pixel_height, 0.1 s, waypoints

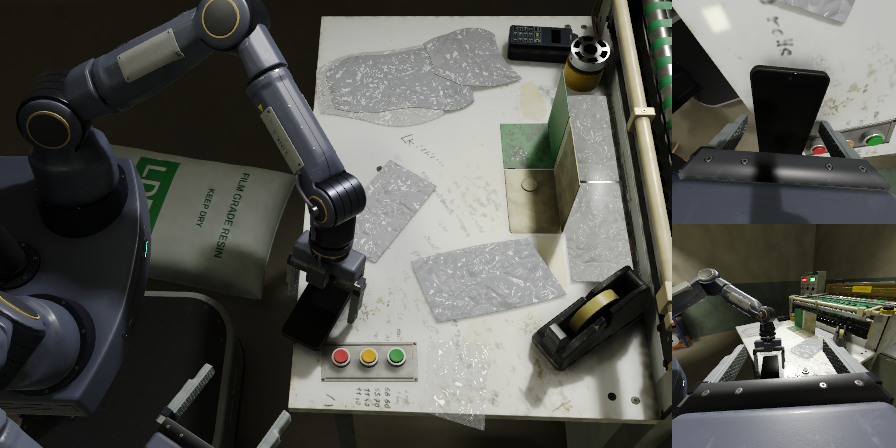R -169 957 327, 54 7 84, 84 -5 -54, 110. L -88 1207 577, -15 94 -29, 88 0 -47, 102. Camera 1232, -5 86 52, 100 5 0

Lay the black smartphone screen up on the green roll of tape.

R242397275500500500500 L320287054500500500500
